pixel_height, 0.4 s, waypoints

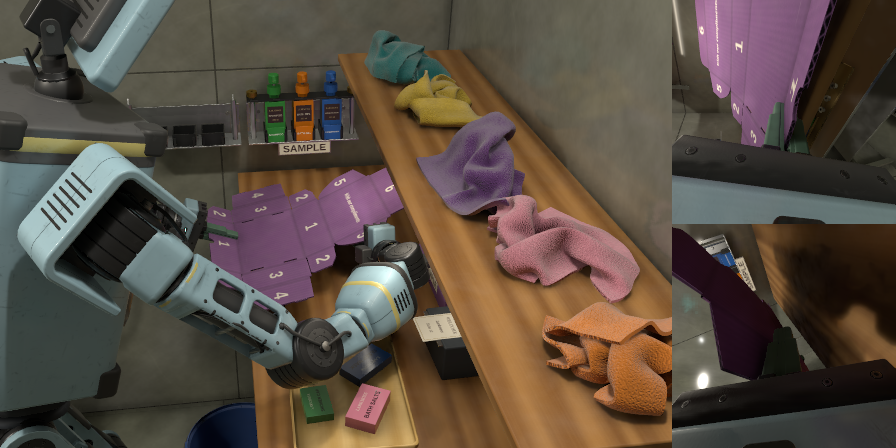R 55 840 1349, -39 30 87, 5 95 -30, 0. L -222 889 1446, 91 38 18, -37 92 -8, 3. Base. Camera 937, 0 51 86, 100 -1 0

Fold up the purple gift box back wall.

R358242096500500500501 L239242029488502567498 B500499500
